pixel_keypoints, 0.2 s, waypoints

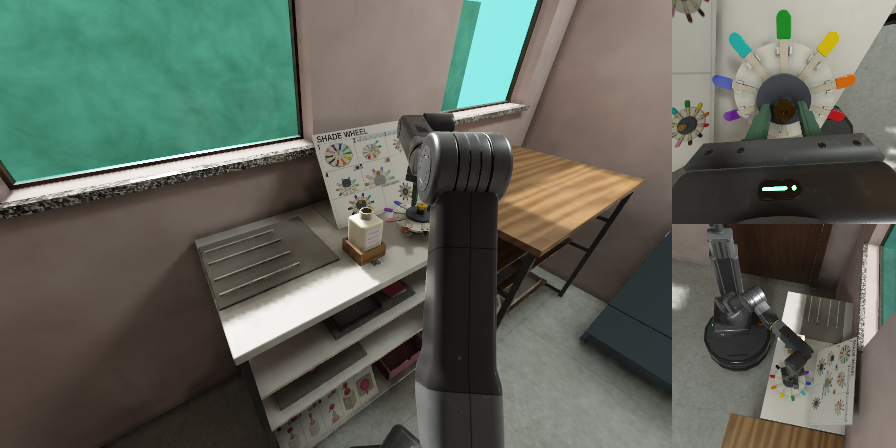R 260 -59 815, 0 83 56, 83 31 -47, 38. Base. Head 42 34. Camera 496, 0 -83 -55

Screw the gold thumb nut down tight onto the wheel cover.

R592414501574469488594471513 B500500500
